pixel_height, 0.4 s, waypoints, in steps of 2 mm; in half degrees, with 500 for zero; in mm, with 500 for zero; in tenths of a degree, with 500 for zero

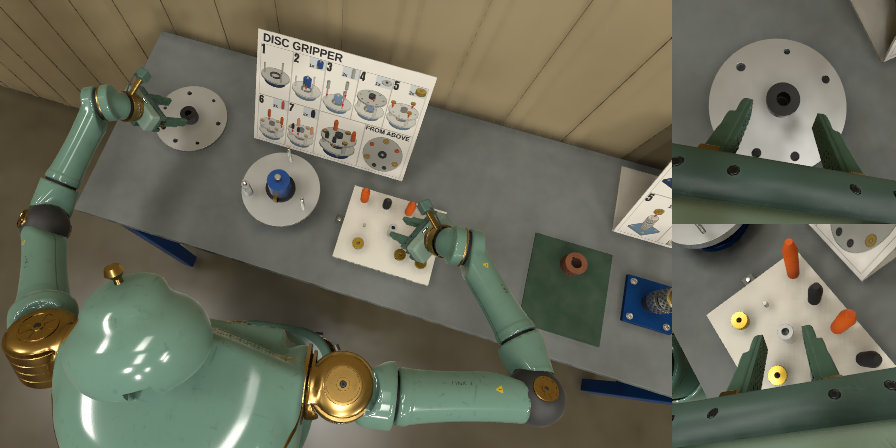R 166 1040 289, -46 79 40, 67 1 75, 38. L -413 1072 613, 46 81 37, 61 2 -79, 65. Base. Camera 2007, 1 96 28, 100 -1 0

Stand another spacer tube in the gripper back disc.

R392227462 L173111467 B500500500
